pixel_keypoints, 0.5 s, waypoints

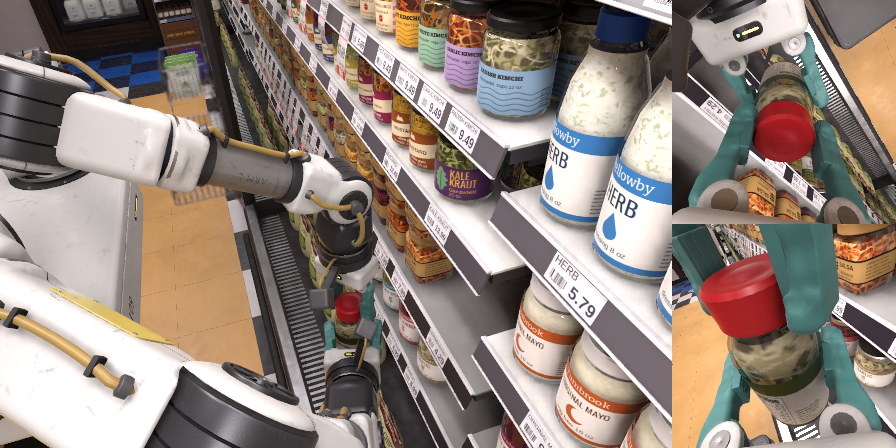R 25 158 747, 4 -46 89, 100 -5 -7, 54. L 20 115 709, 8 79 60, -81 -30 51, 41. Camera 649, -8 -79 -61

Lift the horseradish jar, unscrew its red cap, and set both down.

R510750500494658500538658498 L506522500496615490531625512
